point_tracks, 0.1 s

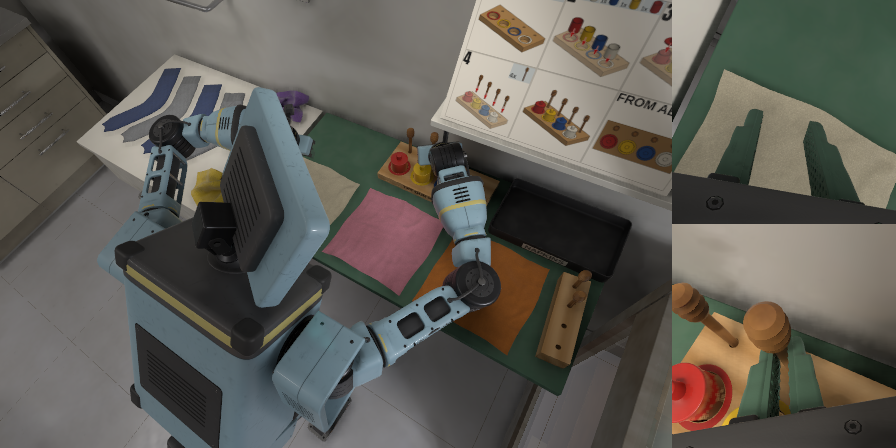R 281 -216 1162, 8 -30 95, 99 -9 -11, 9. L -93 -214 1212, 28 9 96, 93 24 -29, 34. Base. Camera 1813, -15 -50 -85
0: (439.7, 153.5, 1.047)
1: (427.6, 148.4, 1.163)
2: (437.8, 147.3, 1.160)
10: (288.3, 140.1, 1.097)
11: (312.2, 153.4, 1.204)
12: (295.8, 150.0, 1.220)
base: (0.000, 0.000, 0.000)

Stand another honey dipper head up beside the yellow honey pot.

0: (439.6, 154.8, 1.052)
1: (428.1, 149.5, 1.167)
2: (437.1, 148.6, 1.165)
